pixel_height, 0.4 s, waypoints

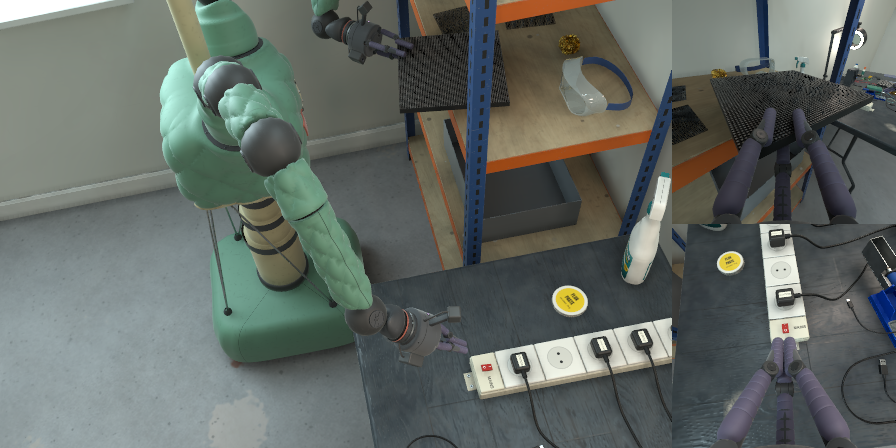R 82 1332 658, 71 71 4, 40 -36 -84, 2. L 19 1214 1405, 81 -1 -58, -51 -50 -70, 24. Camera 1474, -10 80 59, 99 12 0

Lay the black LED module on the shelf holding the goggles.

R459346141500500500498 L429058242499480500476
